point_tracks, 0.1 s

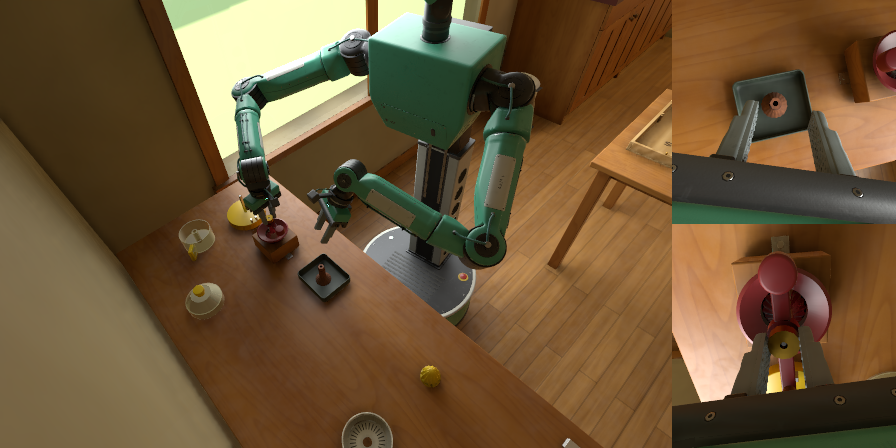R -221 -21 1331, 8 64 76, -67 60 -44, 26. L -41 25 1169, -38 72 58, -35 -69 63, 46. Base. Camera 1126, -8 -65 -76
0: (259.8, 191.0, 1.240)
1: (273.0, 212.5, 1.341)
2: (262.5, 220.8, 1.321)
10: (336.6, 200.4, 1.099)
11: (317.3, 223.8, 1.190)
12: (324.7, 239.9, 1.148)
base: (0.000, 0.000, 0.000)

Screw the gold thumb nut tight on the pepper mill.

0: (259.9, 190.9, 1.240)
1: (272.7, 214.6, 1.335)
2: (263.1, 219.2, 1.325)
10: (336.7, 200.4, 1.099)
11: (317.3, 223.8, 1.190)
12: (324.6, 239.9, 1.148)
